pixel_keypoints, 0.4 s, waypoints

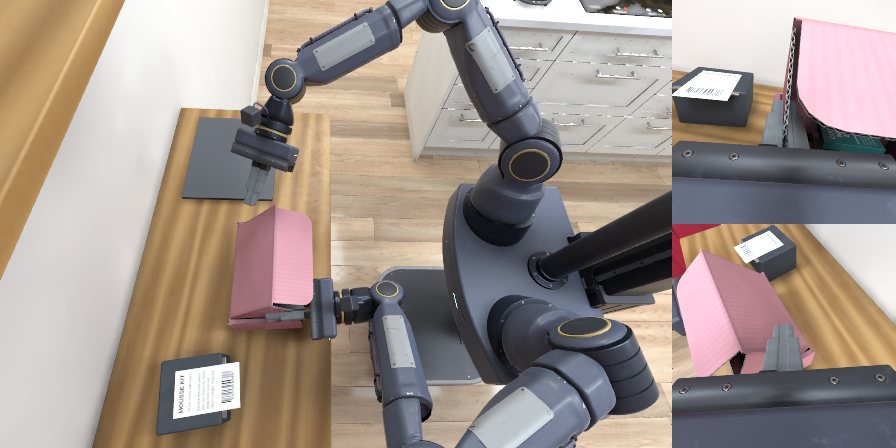R -163 -48 631, -33 93 18, -93 -35 10, 0. L -123 172 630, -100 7 -7, -9 -92 38, 2. Base. Camera 1614, 7 -43 -90

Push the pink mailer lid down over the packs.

R428405485427500491416498488 L497624500436625498436638502 B500500500
